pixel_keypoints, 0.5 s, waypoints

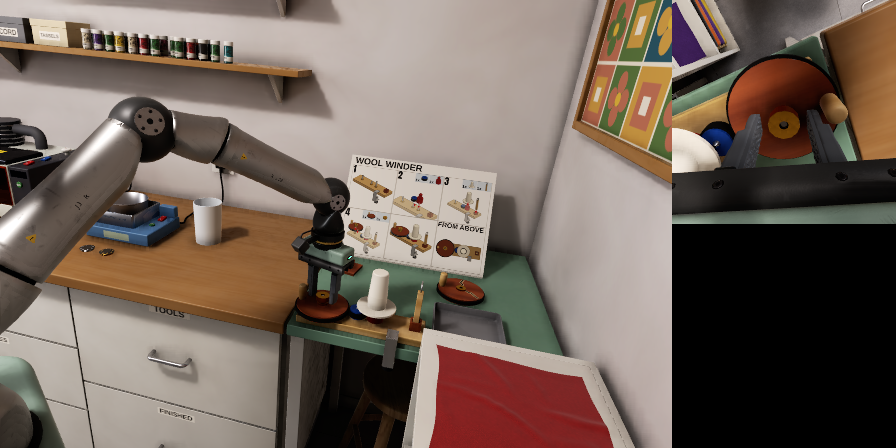R -28 152 966, -8 92 37, -85 -26 47, 43. Base. Camera 1338, 8 -93 -37

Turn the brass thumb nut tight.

R491516493497597494476585492 B500500500
